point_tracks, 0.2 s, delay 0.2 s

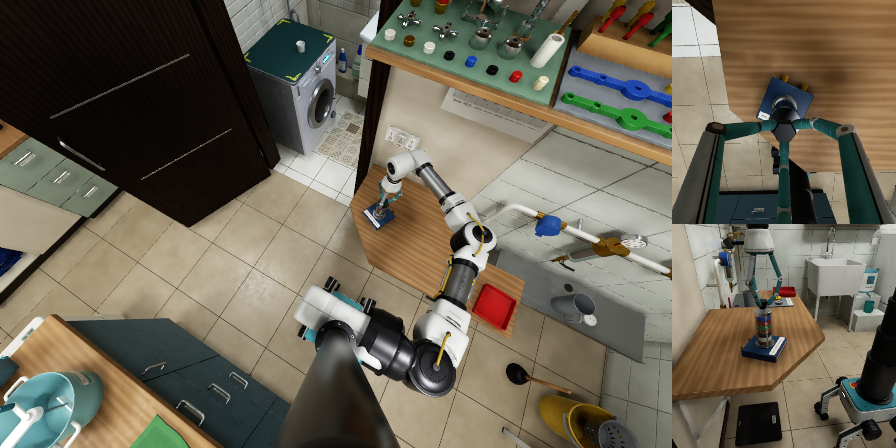R 234 -112 1122, 0 36 93, 49 81 -31, 24, tips 0 -18 197, 16 11 199, -16 10 198. Base. Camera 1977, 0 -36 -93
0: (388.6, 187.4, 1.010)
1: (380.8, 196.3, 1.129)
2: (385.9, 203.4, 1.115)
3: (0.000, -0.018, 0.197)
4: (0.016, 0.011, 0.199)
5: (-0.016, 0.010, 0.198)
base: (0.000, 0.000, 0.000)

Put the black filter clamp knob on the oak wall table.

0: (388.5, 187.4, 1.009)
1: (377.9, 199.6, 1.122)
2: (388.7, 199.9, 1.121)
3: (0.000, 0.011, 0.186)
4: (-0.024, -0.015, 0.177)
5: (0.023, -0.012, 0.178)
